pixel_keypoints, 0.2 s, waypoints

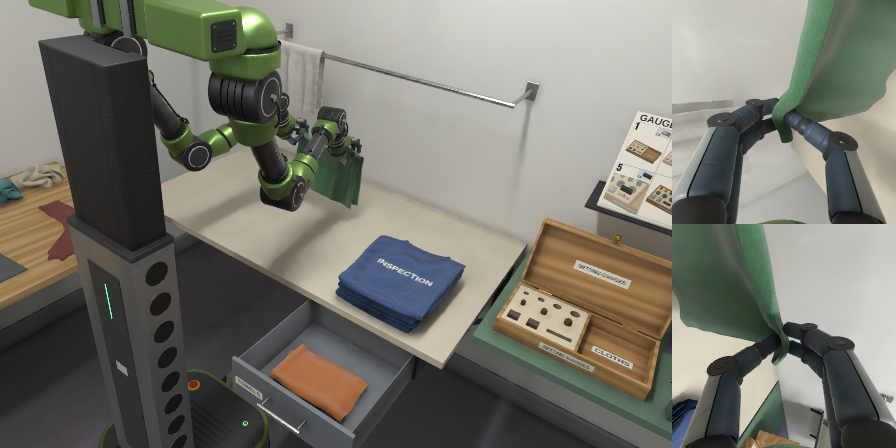R 66 -255 1814, 46 4 89, 34 -93 -13, 1, tips 0 -11 144, 12 7 146, -12 8 146. L -126 -340 1918, 46 5 89, -34 93 13, 1, tips 0 8 143, 12 -11 145, -12 -10 145. Base. Camera 1854, 8 -84 -53

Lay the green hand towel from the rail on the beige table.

R501395506515406506516402507t500512494i500489495m500489495 L447365507464378506465374507t500488494i500511495m500510495
